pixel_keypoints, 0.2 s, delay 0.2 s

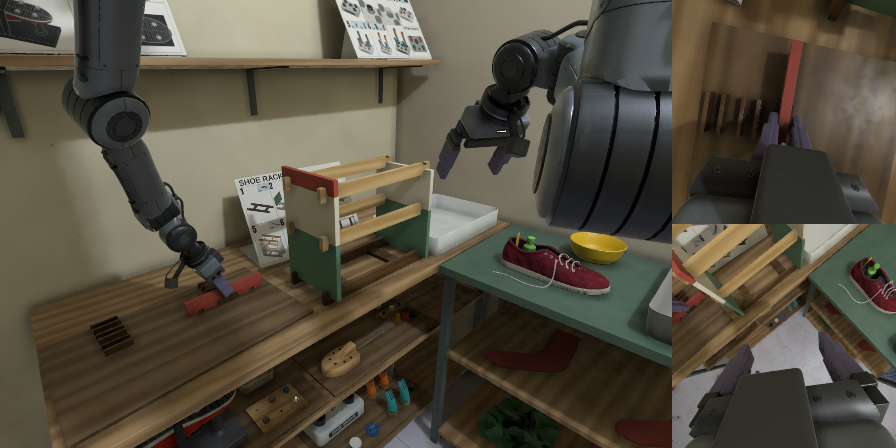R 244 -104 677, -8 57 82, 98 -10 17, 94. L -301 174 996, 34 72 61, 69 25 -68, 19. Base. Camera 565, -3 -93 -37

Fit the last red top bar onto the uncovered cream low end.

L363548498390595505386590492 B500500500
